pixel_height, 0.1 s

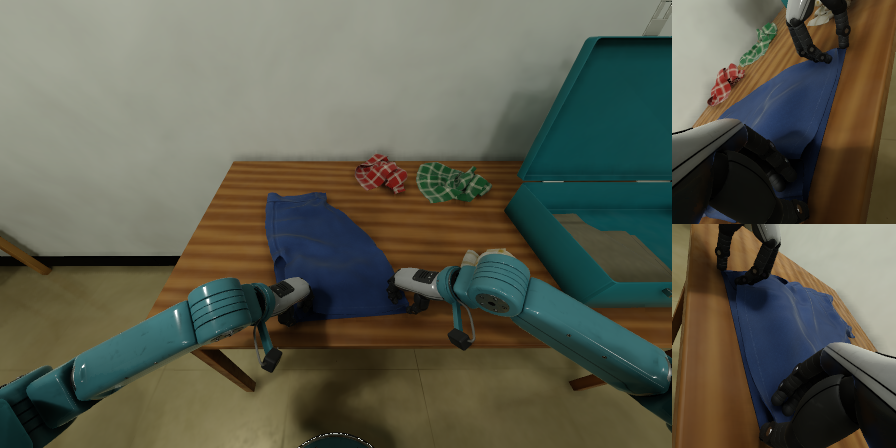R 151 504 242, 0 100 0, -71 0 71, 19, tips 16 30 125, 21 65 125, 4 64 125. L -82 504 219, 1 100 1, -57 1 -82, 22, tips 15 -29 125, 21 -65 126, 4 -66 126. Base. Head 0 46. Camera 520, 0 72 70, 100 0 0

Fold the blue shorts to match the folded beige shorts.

R406303014500500500501t499499500i500500500m500499500 L296315013499500501499t500500499i500501500m500501500 B500500500
